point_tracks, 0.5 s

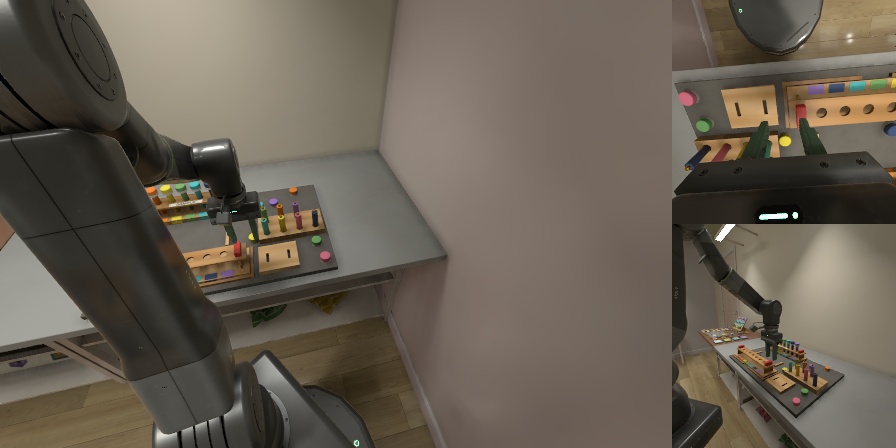R -233 31 699, -1 70 71, -97 17 -17, 42. Base. Camera 654, 0 -70 -71
0: (231.2, 199.0, 0.613)
1: (256.0, 232.9, 0.704)
2: (231.0, 237.1, 0.694)
base: (0.000, 0.000, 0.000)

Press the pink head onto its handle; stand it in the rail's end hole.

0: (282.5, 201.5, 0.629)
1: (300.4, 234.4, 0.720)
2: (276.6, 238.5, 0.709)
